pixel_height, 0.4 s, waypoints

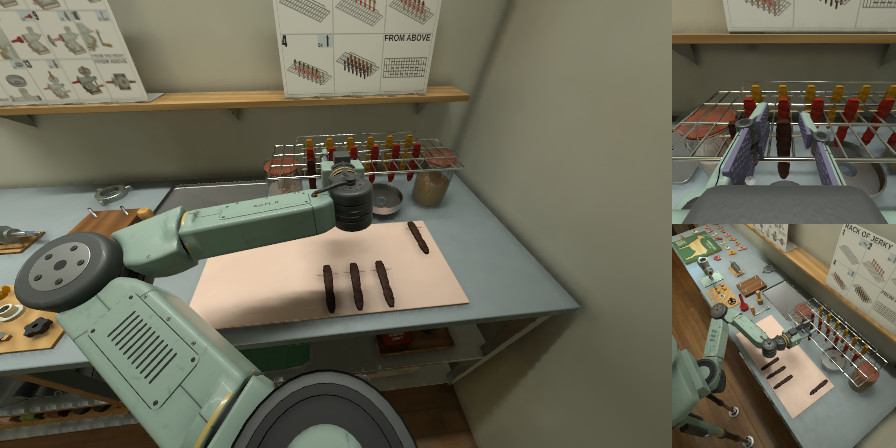R -1 268 528, -11 18 98, 99 0 11, 38. Base. Head -6 43. Camera 476, 0 68 73, 100 0 0

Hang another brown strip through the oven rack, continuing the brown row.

R335165230460500495500 B500500500
